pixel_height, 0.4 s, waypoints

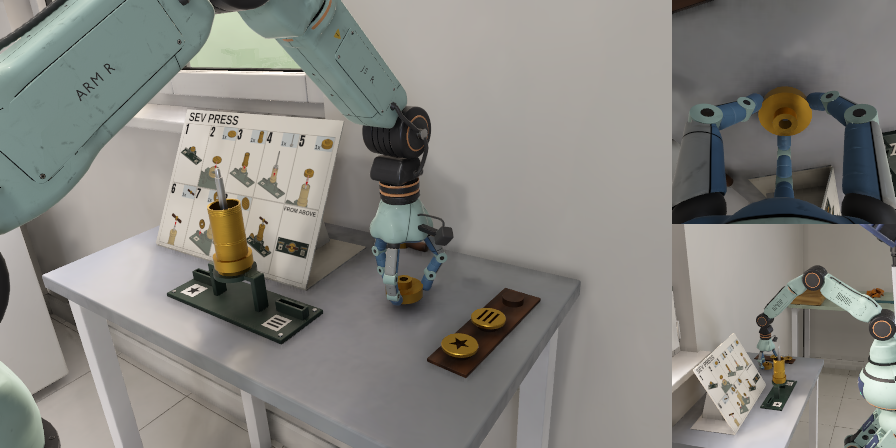R 73 437 764, 1 100 1, -100 1 -10, 53, tips 0 -34 146, 31 18 146, -29 17 146. Base. Camera 470, -3 39 92, 100 8 0

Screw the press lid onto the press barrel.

R336212162499464499486t500522492i473483488m527484487
